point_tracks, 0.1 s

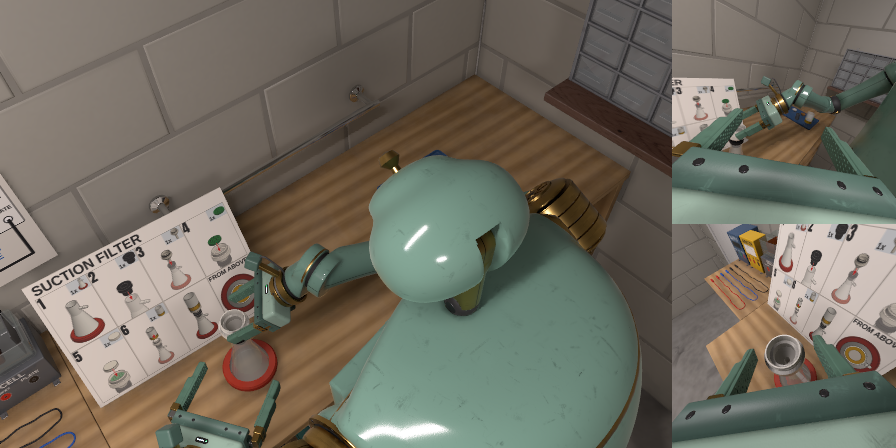R -188 175 1152, -76 46 47, -8 -78 63, 78. L -148 234 917, 30 -71 64, 95 17 -26, 110. Camera 1187, -7 -63 -77
0: (280.7, 290.2, 1.096)
1: (234.3, 339.3, 1.121)
2: (235.4, 294.0, 1.182)
10: (200.7, 456.2, 0.840)
11: (276.1, 390.1, 0.900)
12: (196.9, 369.9, 0.933)

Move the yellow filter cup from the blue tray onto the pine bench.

0: (292.4, 280.0, 1.079)
1: (239.4, 322.1, 1.110)
2: (247.3, 276.8, 1.170)
10: (201.0, 456.2, 0.840)
11: (276.4, 390.1, 0.900)
12: (197.2, 369.8, 0.933)
